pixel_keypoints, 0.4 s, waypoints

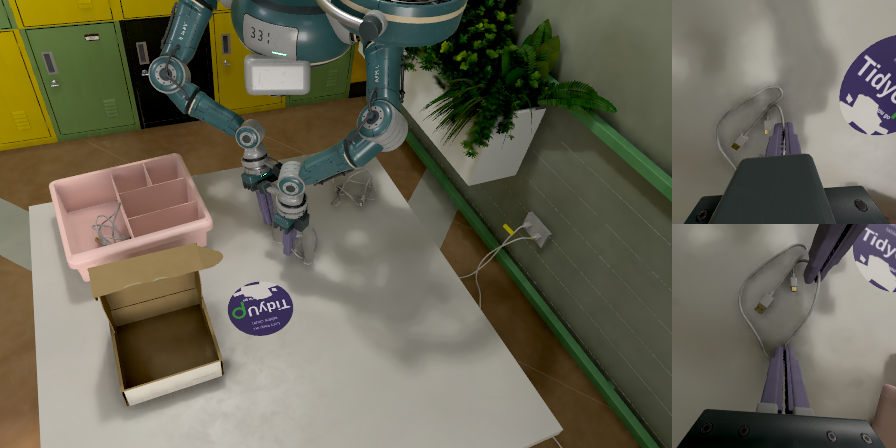R -172 -14 1364, 13 87 48, -72 42 -55, 3. L -114 60 1286, -10 68 72, -53 58 -62, 3. Camera 1762, 10 -68 -72

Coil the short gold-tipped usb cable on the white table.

R423422495435485493430488496 L439488494438543496440536493
